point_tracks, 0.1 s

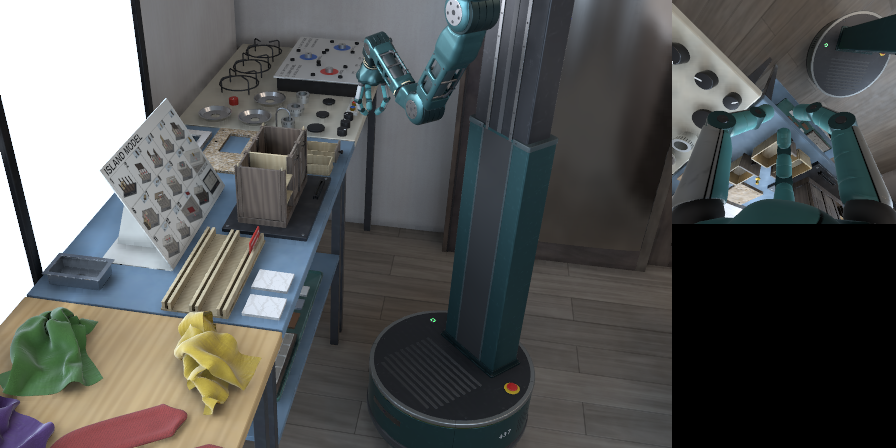R 109 -360 2400, 0 85 53, 15 53 -84, 27, tips 0 -23 152, 19 11 153, -19 11 153. Base. Camera 1120, 1 -84 -54
0: (370.8, 71.6, 2.336)
1: (368.3, 105.0, 2.420)
2: (371.2, 111.1, 2.380)
3: (0.000, -0.023, 0.152)
4: (0.019, 0.011, 0.153)
5: (-0.019, 0.011, 0.153)
base: (0.000, 0.000, 0.000)

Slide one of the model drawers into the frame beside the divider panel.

0: (359.0, 80.9, 2.318)
1: (356.2, 114.1, 2.402)
2: (359.8, 120.5, 2.363)
